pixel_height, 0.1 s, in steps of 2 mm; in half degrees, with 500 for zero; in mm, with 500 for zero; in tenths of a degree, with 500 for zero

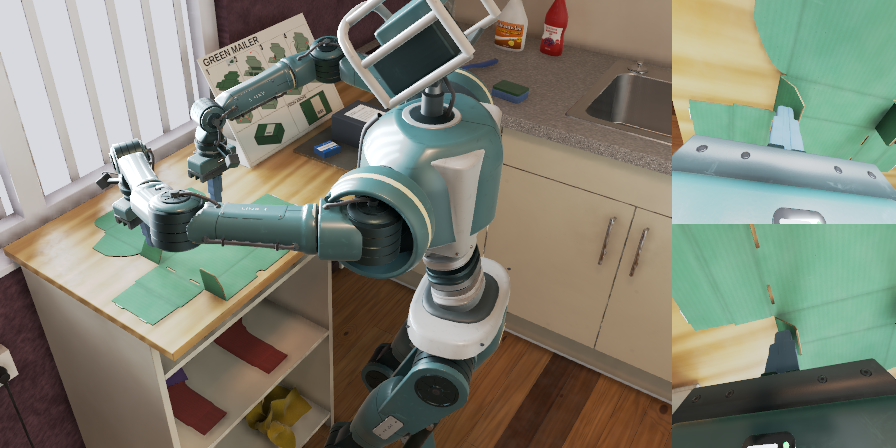R -284 877 1316, -3 100 -4, -59 -5 -81, 0. L -398 879 1163, 4 100 5, 58 -6 81, 0. Base. Camera 1832, -1 59 81, 100 1 0

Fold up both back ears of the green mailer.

R211207469495500504500 L159241468506499496500 B500500500
